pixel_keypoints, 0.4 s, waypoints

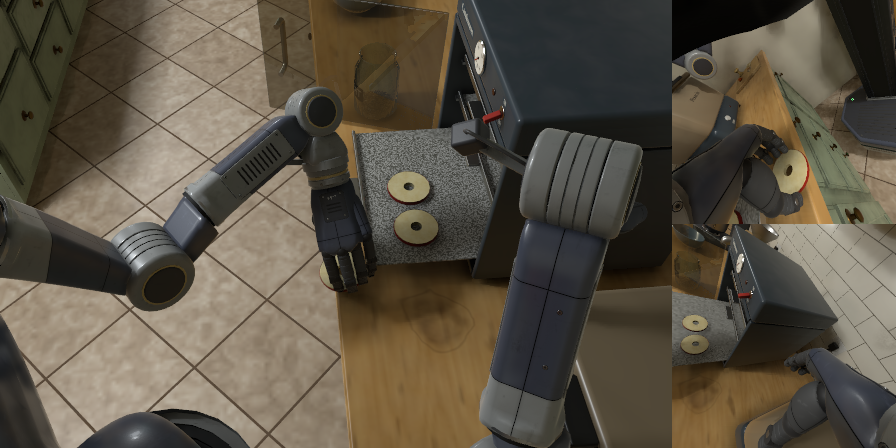R 232 25 651, 1 62 78, 65 -60 47, 96, tips 15 -12 123, 21 106 124, 4 106 125, -13 107 122, -28 104 102. L 5 62 941, 16 61 77, -16 -76 63, 59, tips 15 -9 124, 21 -82 126, 4 -84 125, -12 -78 122, -27 -80 109. Camera 807, -1 -62 -78

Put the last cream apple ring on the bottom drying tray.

R755416501691587501744486501 L484482492494532487501583497t500496500i500501500m500505500r500501500l500502500
